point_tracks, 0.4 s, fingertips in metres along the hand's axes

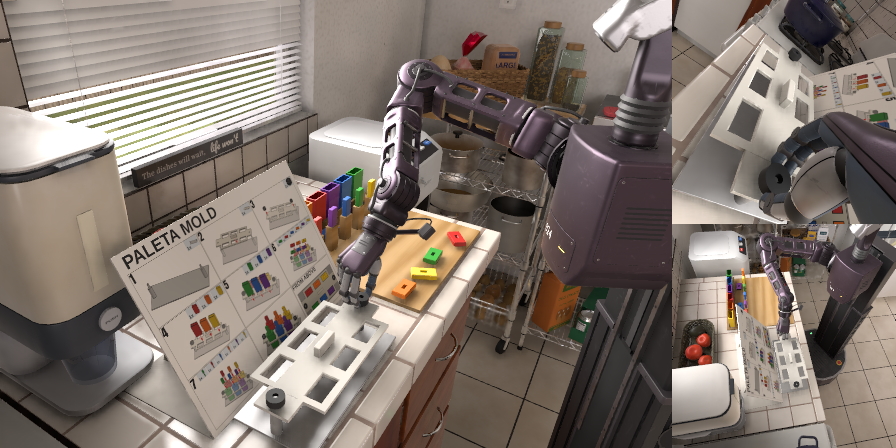R 45 133 933, -4 88 48, -70 32 -64, 24, tips 12 20 105, 20 57 105, 5 56 105, -8 34 56, -18 33 50. Base. Camera 643, 3 -88 -48
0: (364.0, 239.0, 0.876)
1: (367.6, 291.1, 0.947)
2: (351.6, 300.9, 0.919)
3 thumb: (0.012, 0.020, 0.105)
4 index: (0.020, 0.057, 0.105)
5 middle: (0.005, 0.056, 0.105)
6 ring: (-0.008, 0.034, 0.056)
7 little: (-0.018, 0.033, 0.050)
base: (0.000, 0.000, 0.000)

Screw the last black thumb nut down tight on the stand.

0: (364.0, 239.0, 0.876)
1: (365.3, 293.5, 0.940)
2: (354.0, 298.4, 0.926)
3 thumb: (0.013, 0.036, 0.101)
4 index: (0.019, 0.052, 0.104)
5 middle: (0.005, 0.049, 0.103)
6 ring: (-0.008, 0.034, 0.054)
7 little: (-0.018, 0.033, 0.048)
